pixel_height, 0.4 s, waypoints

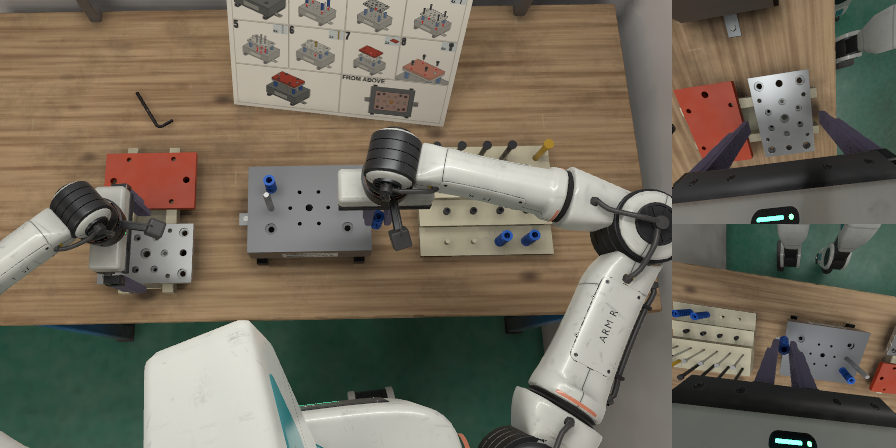R 73 927 249, 1 100 -1, -100 1 -2, 19. L -342 1038 218, 0 100 0, 2 0 -100, 128. Base. Camera 1104, 1 97 25, 100 -1 0

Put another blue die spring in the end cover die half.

R285213181501500501497 L139249065500500500500
